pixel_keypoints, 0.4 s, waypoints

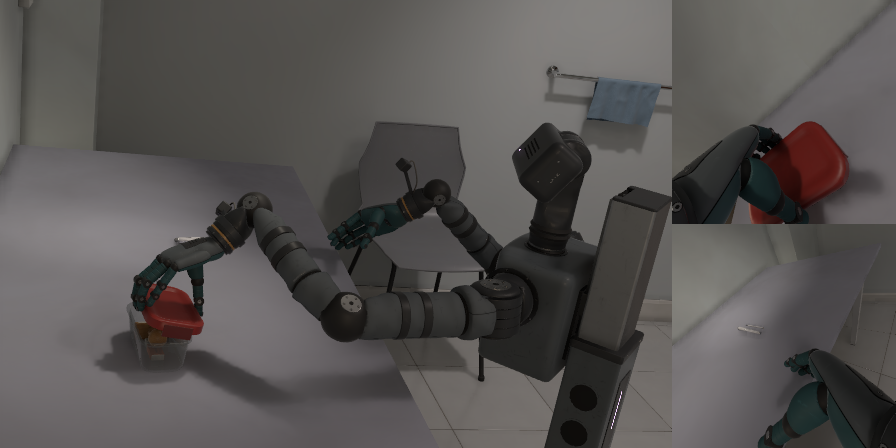R 28 37 2001, -65 65 -39, -58 -11 80, 96, tips 15 -12 123, 21 106 124, 4 106 125, -13 107 122, -28 104 102. L -289 140 1554, -26 96 12, 88 18 44, 93, tips 14 9 124, 21 -98 125, 4 -99 125, -12 -100 122, -27 -91 108. Camera 1535, 15 -93 -34

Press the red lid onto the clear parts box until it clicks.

R546471500528528500497519500 L341528497352633495296621499t501458503i500524501m500514500r500504500l500500501
